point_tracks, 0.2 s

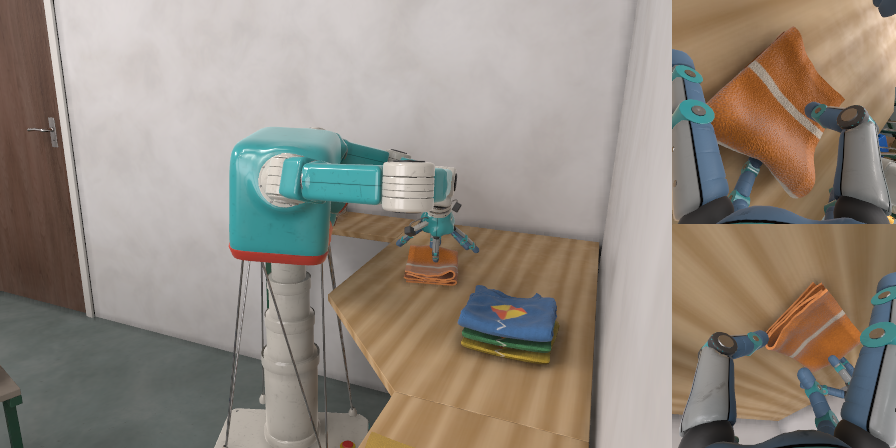R 257 66 1402, 8 77 63, 23 -63 74, 46, tips 0 -30 123, 96 0 109, 0 30 123, -96 0 109. L 274 71 1566, -12 93 -35, -16 -37 -92, 59, tips 0 36 123, 95 0 110, 0 -36 123, -92 0 112. Base. Camera 564, 0 -96 -28
0: (437.5, 211.9, 1.327)
1: (434.7, 257.7, 1.378)
2: (437.1, 240.5, 1.427)
3: (0.000, -0.030, 0.123)
4: (0.096, 0.000, 0.109)
5: (0.000, 0.030, 0.123)
6: (-0.096, 0.000, 0.109)
10: (434.0, 208.9, 1.608)
11: (431.5, 243.2, 1.530)
12: (431.6, 252.2, 1.602)
13: (0.000, 0.036, 0.123)
14: (0.095, 0.000, 0.110)
15: (0.000, -0.036, 0.123)
16: (-0.092, 0.000, 0.112)
base: (0.000, 0.000, 0.000)

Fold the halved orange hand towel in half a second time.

0: (437.5, 211.8, 1.327)
1: (434.7, 257.7, 1.377)
2: (437.0, 240.5, 1.427)
5: (0.000, 0.029, 0.123)
6: (-0.097, 0.000, 0.108)
10: (434.4, 208.8, 1.615)
11: (431.9, 240.9, 1.530)
12: (431.7, 251.8, 1.601)
14: (0.097, 0.000, 0.109)
16: (-0.095, 0.000, 0.109)
